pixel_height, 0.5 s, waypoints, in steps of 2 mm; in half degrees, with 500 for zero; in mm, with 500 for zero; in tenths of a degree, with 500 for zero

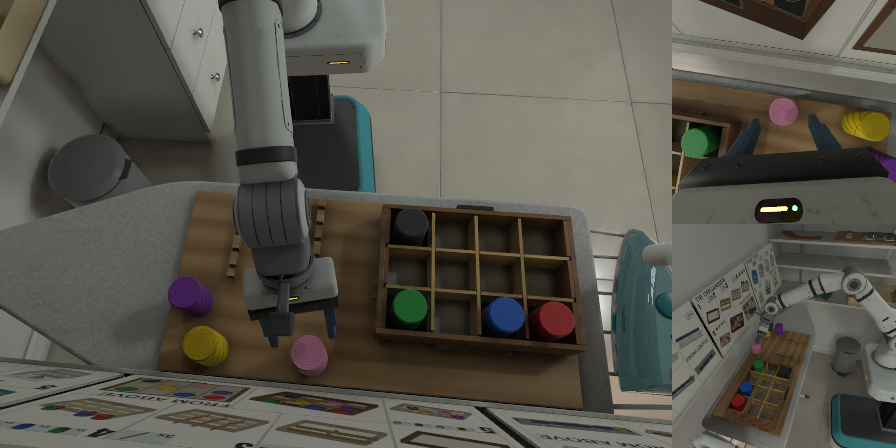R -66 645 114, 6 91 -40, -99 0 -15, 69. Base. Camera 1649, -3 92 39, 100 3 0

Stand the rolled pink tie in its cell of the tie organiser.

R307351479500500500500 B500500500
